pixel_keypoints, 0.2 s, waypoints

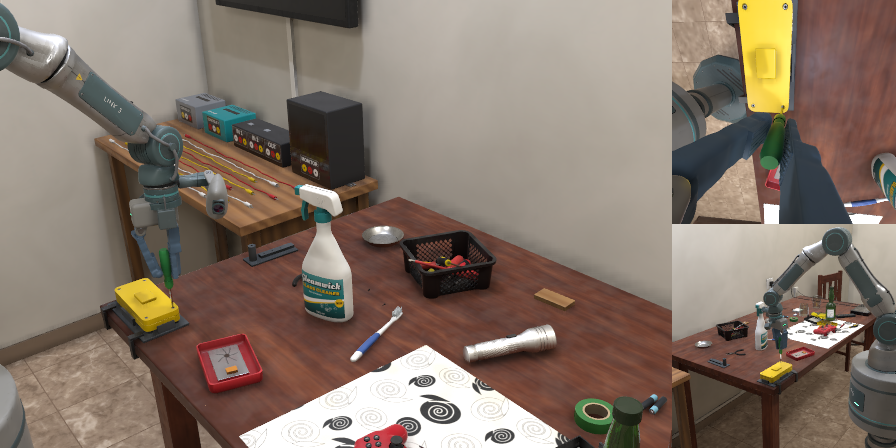R -318 91 1406, 5 95 31, 94 -15 32, 17. Base. Camera 780, -5 -91 -42

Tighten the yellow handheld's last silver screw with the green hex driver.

R330483499330571502341570495 B500501500
